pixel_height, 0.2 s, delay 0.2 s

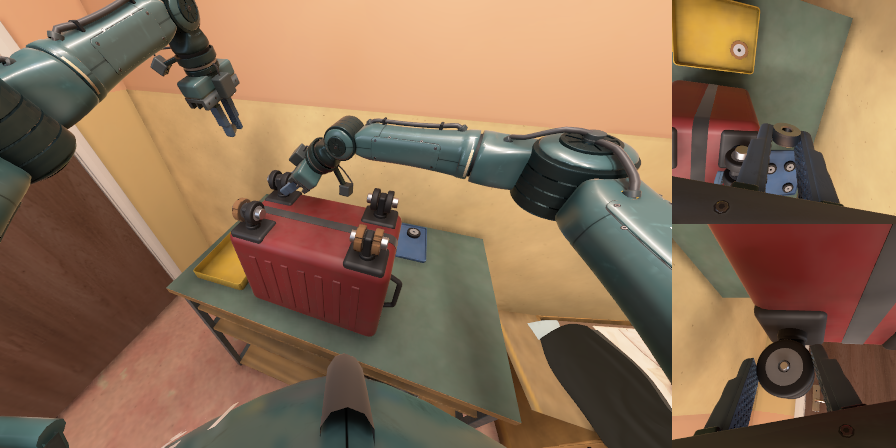R -111 281 488, -61 67 43, -32 28 -90, 48. L -244 171 552, 9 96 27, 33 -28 90, 21. Base. Head 2 41. Camera 590, 0 65 76, 100 0 0

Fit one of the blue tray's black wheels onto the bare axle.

R290181309500500500540 L232126419500500500479 B500500500
